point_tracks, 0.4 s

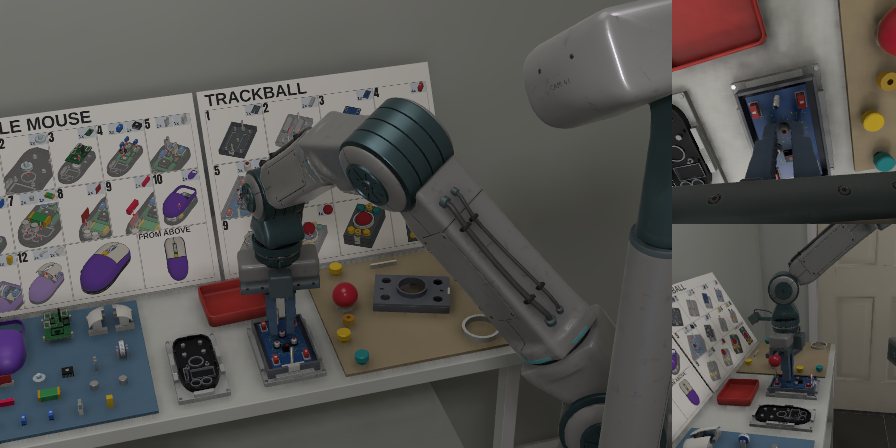R -79 144 1620, 2 85 53, 99 -8 10, 13. Camera 1857, -2 -84 -54
0: (276.8, 253.9, 1.556)
1: (269.4, 323.9, 1.618)
2: (291.8, 321.8, 1.622)

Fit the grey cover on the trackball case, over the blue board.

0: (312.5, 224.2, 1.563)
1: (303.6, 295.0, 1.626)
2: (325.9, 293.0, 1.629)
